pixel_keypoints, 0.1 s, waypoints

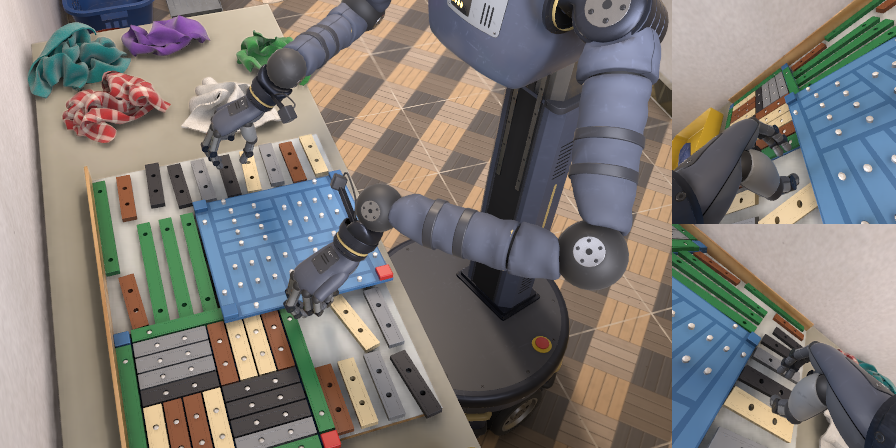R -206 -128 1488, -9 69 72, -96 12 -24, 33, tips 16 25 124, 23 73 125, 6 73 125, -10 40 65, -21 40 59. L -35 131 1257, 0 67 74, 90 -33 30, 34, tips 15 -22 125, 24 -71 125, 6 -71 125, -10 -40 66, -22 -39 60. Base. Camera 1810, 0 -68 -74

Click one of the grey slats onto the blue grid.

R381321519397389518375395520t499498501i500498500m500497500r500499501l500500500 L477545500492606499465623501t500500499i500500500m500501500r500500499l501500501
